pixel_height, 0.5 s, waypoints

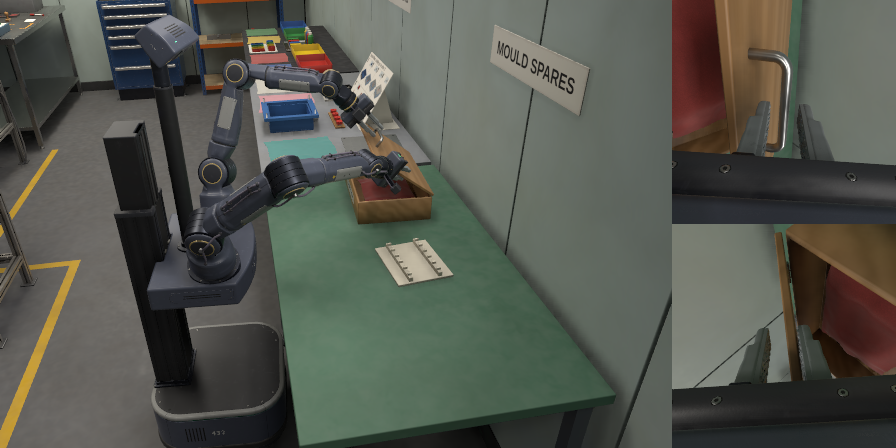R 204 771 1621, 56 47 68, -63 78 -1, 25. L 125 685 1787, 68 73 6, 73 -68 7, 25. Base. Camera 948, -1 51 86, 100 2 0

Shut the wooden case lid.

R402172177500500500499 L381135239500500500500
